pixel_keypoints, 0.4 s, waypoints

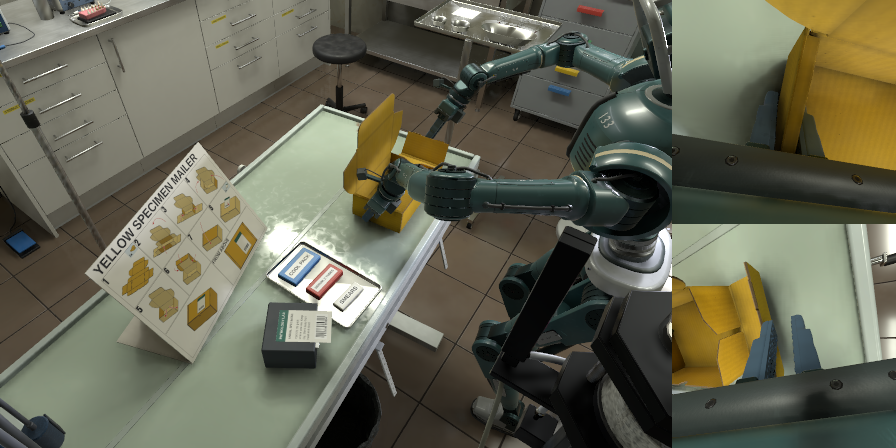R 301 -282 1419, -47 69 54, 50 -29 81, 16. L 92 -26 1268, -36 47 81, 53 -61 59, 14. Base. Camera 909, 0 -70 -72

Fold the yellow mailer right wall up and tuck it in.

R615319504586364466592369503 L550457508533484507528495507
